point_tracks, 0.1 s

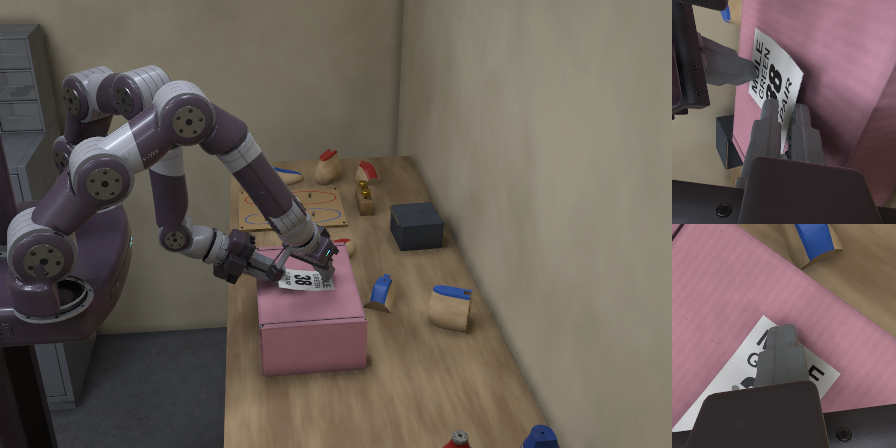R -18 98 1538, 33 52 79, 80 28 -53, 0. L -120 102 1521, 86 39 34, -50 79 35, 10. Base. Camera 949, 0 -88 -47
0: (304.9, 241.2, 1.444)
1: (322.3, 268.6, 1.543)
2: (330.0, 271.7, 1.533)
10: (223.0, 250.9, 1.480)
11: (272.9, 278.5, 1.526)
12: (279.8, 267.1, 1.515)
base: (0.000, 0.000, 0.000)

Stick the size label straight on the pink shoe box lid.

0: (305.3, 243.7, 1.447)
1: (322.3, 271.2, 1.547)
2: (329.9, 274.3, 1.537)
10: (220.4, 251.2, 1.481)
11: (270.3, 278.8, 1.527)
12: (277.2, 267.4, 1.516)
